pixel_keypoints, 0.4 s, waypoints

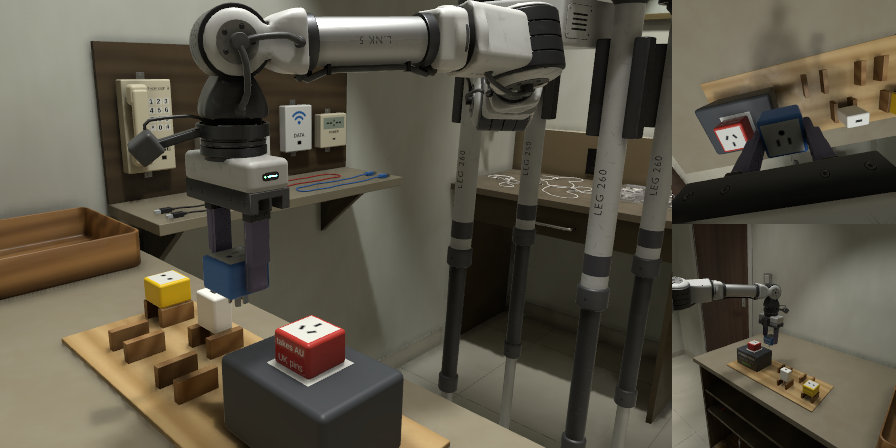R -100 49 579, -1 96 26, -70 -19 68, 49. Camera 368, 1 -96 -27

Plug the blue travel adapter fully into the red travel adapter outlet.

R481352399503557407460535403
